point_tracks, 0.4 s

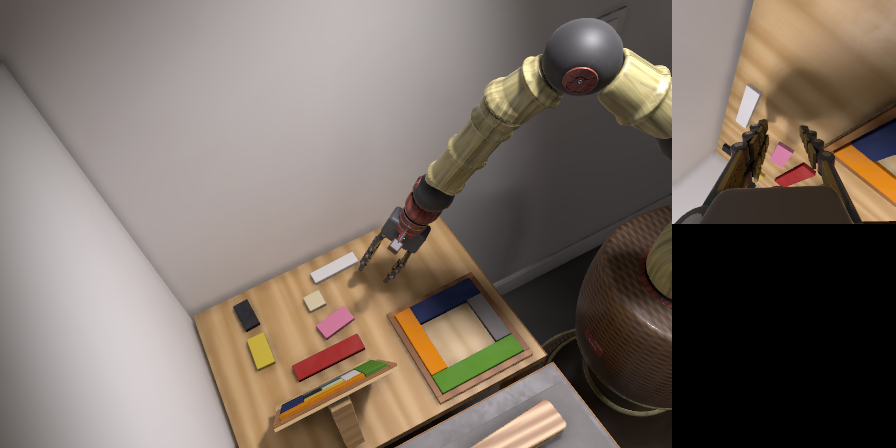R 100 105 1375, -36 61 70, 84 55 -5, 50. Base. Camera 1239, -14 -60 -79
0: (398.9, 237.0, 1.291)
1: (364.5, 258.9, 1.377)
2: (389.2, 275.1, 1.374)
base: (0.000, 0.000, 0.000)

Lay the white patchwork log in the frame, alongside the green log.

0: (369.8, 220.7, 1.372)
1: (333.1, 246.5, 1.434)
2: (352.1, 266.2, 1.411)
